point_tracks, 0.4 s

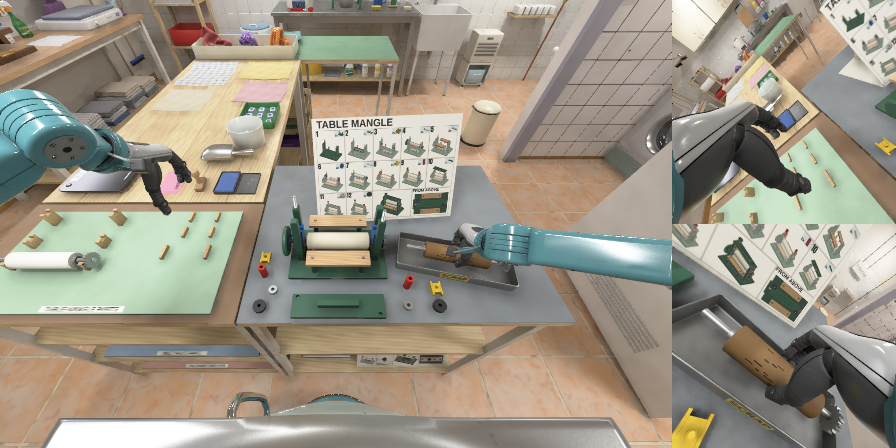R 322 82 654, 1 65 76, 24 -74 62, 36, tips 15 21 125, 21 72 126, 4 72 125. L -333 -66 514, 0 65 76, 0 76 -65, 80, tips 15 1 124, 21 -94 126, 4 -94 125. Base. Head 0 50. Camera 594, 0 -64 -77
0: (476.0, 224.8, 0.563)
1: (457.5, 262.8, 0.637)
2: (456.0, 245.3, 0.672)
3: (0.015, 0.021, 0.125)
4: (0.021, 0.072, 0.126)
5: (0.004, 0.072, 0.125)
10: (140.0, 138.8, 0.423)
11: (163.9, 208.4, 0.482)
12: (184.0, 175.7, 0.547)
13: (0.015, 0.001, 0.124)
14: (0.021, -0.094, 0.126)
15: (0.004, -0.094, 0.125)
base: (0.000, 0.000, 0.000)
head: (-0.001, 0.874)

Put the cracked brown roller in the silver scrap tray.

0: (474.0, 227.9, 0.570)
1: (455.7, 262.6, 0.649)
2: (454.8, 249.7, 0.675)
3: (0.018, 0.053, 0.114)
4: (0.020, 0.050, 0.119)
5: (0.004, 0.061, 0.122)
10: (139.5, 138.9, 0.422)
11: (163.5, 208.6, 0.482)
12: (183.7, 175.7, 0.546)
13: (0.015, 0.001, 0.125)
15: (0.004, -0.095, 0.125)
head: (-0.003, 0.874)
